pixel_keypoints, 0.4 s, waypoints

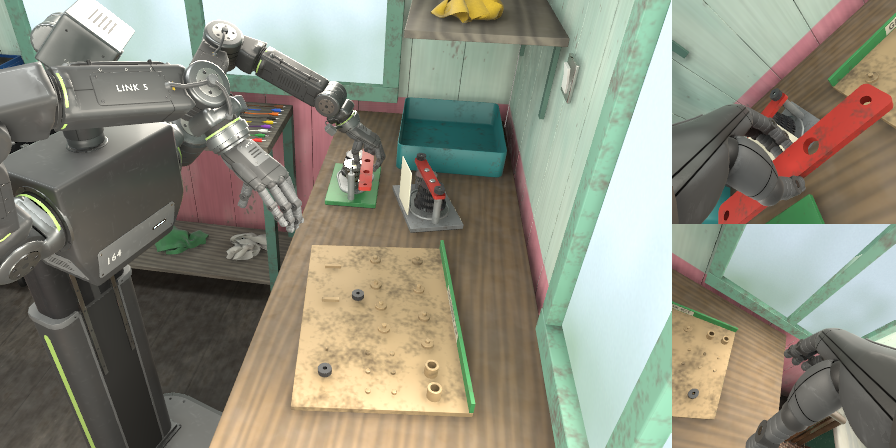R -102 -21 840, -1 82 57, 89 27 -37, 81, tips 13 -10 103, 18 89 104, 3 90 105, -11 90 102, -24 88 86. L 82 -153 1448, 0 82 58, -99 -6 8, 26, tips 12 -20 104, 20 -59 105, 4 -59 105, -8 -36 47, -18 -35 43. Base. Camera 883, 0 -82 -57

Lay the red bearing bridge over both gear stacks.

R428373500 L522317597516374592526376593t502473490i498515496m500514494r500501500l500500500 B500500500
